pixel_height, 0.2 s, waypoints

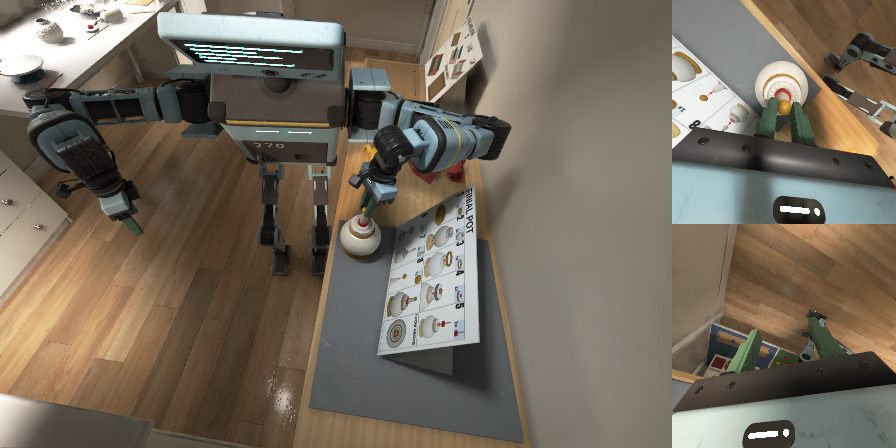R -484 664 477, 0 100 -1, -50 1 87, 66. L 114 656 531, -17 98 -7, -38 0 93, 19. Base. Camera 853, 4 81 59, 100 -5 0

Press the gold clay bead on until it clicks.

R134219188500500500500 L365210186501500500493 B500500500
